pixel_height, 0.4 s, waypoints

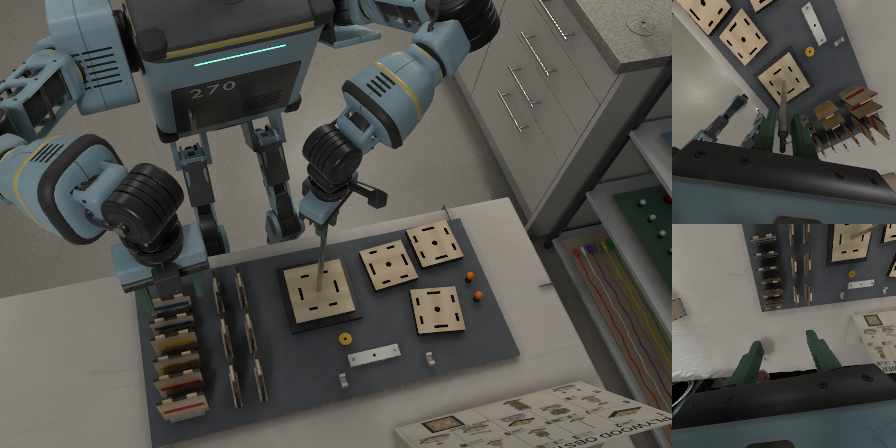R -178 798 375, 2 100 -8, 93 1 37, 60. L 44 940 590, 1 100 1, -55 1 -84, 21. Base. Camera 1250, 6 84 53, 100 -7 0

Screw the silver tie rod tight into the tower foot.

R173294453 L325224311500398499500 B500500500
